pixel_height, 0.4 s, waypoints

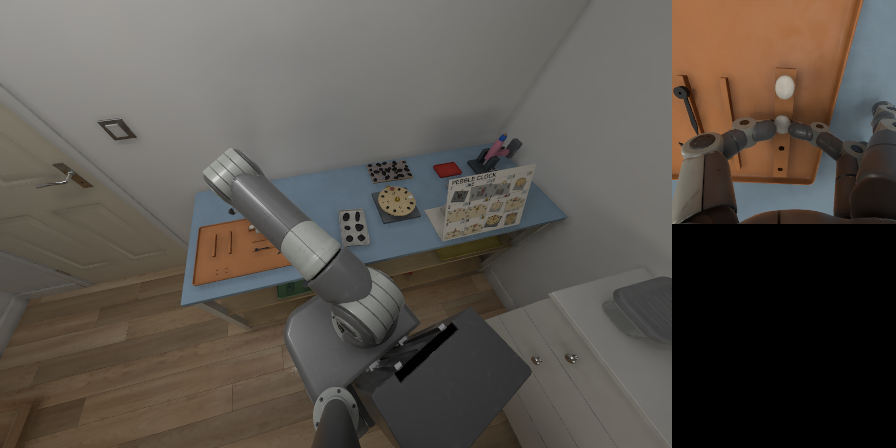R -361 913 599, 0 100 0, -23 0 97, 13, tips 0 -21 158, 30 115 165, 0 15 160, -30 114 165. Base. Head -34 57. Camera 939, 0 83 55, 100 0 0

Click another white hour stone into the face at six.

R260222036500500500487t500503499i500491506m500495498r500492506 E501500
